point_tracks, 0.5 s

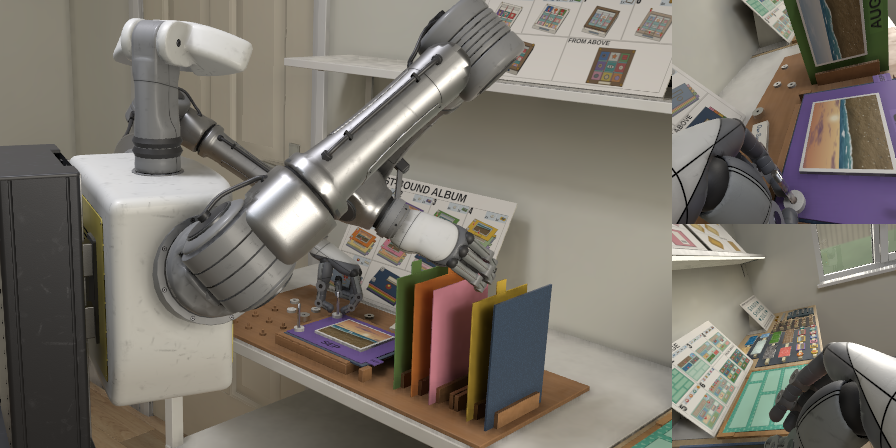R 222 70 1391, 63 54 56, 56 18 -81, 12, tips 16 36 134, 25 65 135, 6 65 135, -12 66 131. L 2 180 1856, -7 100 6, -98 -8 20, 4, tips 17 -36 123, 18 -66 124, 7 -47 73, -11 -44 65. Base. Camera 697, 3 -97 -26
0: (434.9, 226.1, 1.324)
1: (471.9, 265.8, 1.404)
2: (486.4, 270.3, 1.378)
3: (0.016, 0.036, 0.134)
4: (0.025, 0.065, 0.135)
5: (0.006, 0.065, 0.135)
6: (-0.012, 0.066, 0.131)
10: (340.3, 252.4, 1.848)
11: (330.2, 309.6, 1.858)
12: (341.8, 310.9, 1.853)
13: (0.017, -0.036, 0.123)
14: (0.018, -0.066, 0.124)
15: (0.007, -0.047, 0.073)
16: (-0.011, -0.044, 0.065)
base: (0.000, 0.000, 0.000)

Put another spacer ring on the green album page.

0: (381.5, 233.1, 1.396)
1: (416.2, 269.1, 1.481)
2: (430.3, 273.4, 1.456)
6: (-0.012, 0.065, 0.131)
10: (322.1, 237.5, 1.925)
11: (312.3, 291.4, 1.947)
12: (326.5, 292.8, 1.942)
13: (0.016, -0.031, 0.122)
14: (0.018, -0.071, 0.124)
15: (0.007, -0.047, 0.079)
16: (-0.011, -0.043, 0.070)
